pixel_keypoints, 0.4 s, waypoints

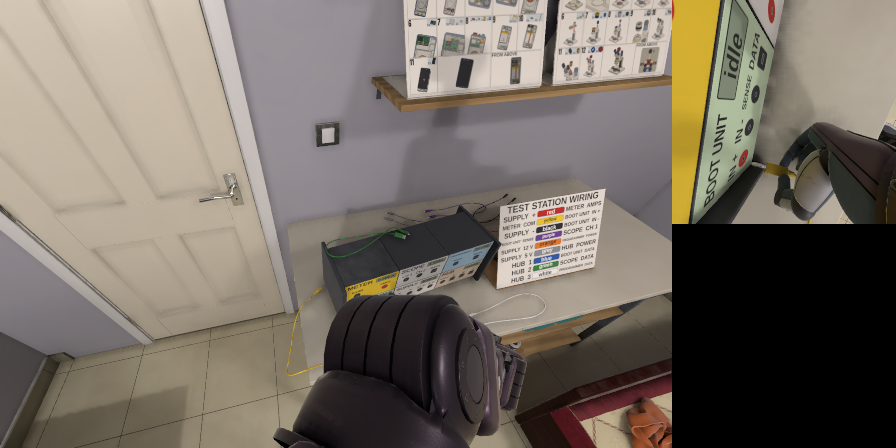R 60 317 828, -88 9 46, 42 59 69, 1, tips 9 28 91, 16 45 92, 6 38 52, -8 37 47, -18 35 43. Base. Head -65 44. Camera 1645, 0 -71 -70

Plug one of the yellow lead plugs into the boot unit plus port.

R555656505516650508518652501t504508497i502491493r500499500l501499501 B500500500
